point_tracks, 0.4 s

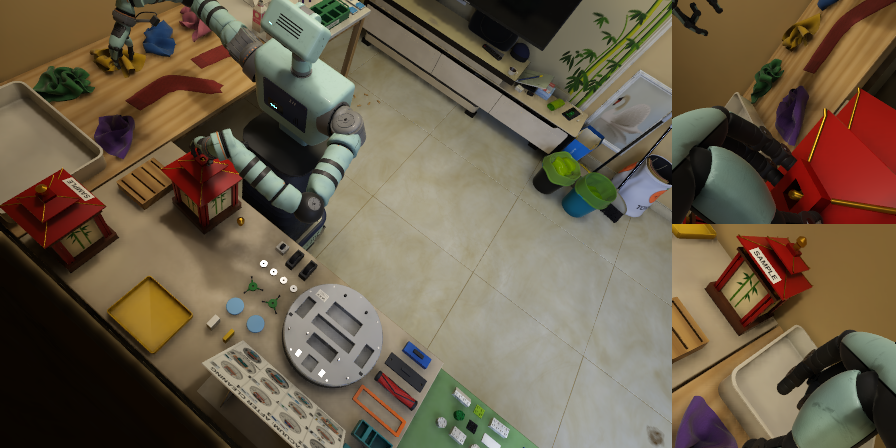R -676 -520 1266, -22 48 85, -42 74 -53, 27, tips 13 12 104, 13 67 105, 5 37 62. L -417 -207 1242, -31 47 83, 71 69 -13, 31, tips 13 -15 103, 18 -59 106, 1 -59 108. Base. Camera 1320, 22 -48 -85
0: (114.2, 26.6, 1.164)
1: (128.7, 56.7, 1.278)
2: (118.5, 64.3, 1.254)
3: (0.013, 0.012, 0.104)
4: (0.013, 0.067, 0.105)
5: (0.005, 0.037, 0.062)
10: (203.3, 131.7, 1.143)
11: (207.5, 162.4, 1.239)
12: (196.6, 151.4, 1.246)
13: (0.013, -0.015, 0.103)
14: (0.018, -0.059, 0.106)
15: (0.001, -0.059, 0.108)
base: (0.000, 0.000, 0.000)

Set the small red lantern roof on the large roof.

0: (114.2, 26.6, 1.164)
1: (128.8, 56.7, 1.278)
2: (118.4, 64.3, 1.254)
10: (203.6, 133.8, 1.152)
11: (206.2, 162.6, 1.249)
12: (198.5, 154.8, 1.254)
13: (0.013, -0.031, 0.100)
14: (0.018, -0.051, 0.105)
15: (0.002, -0.052, 0.106)
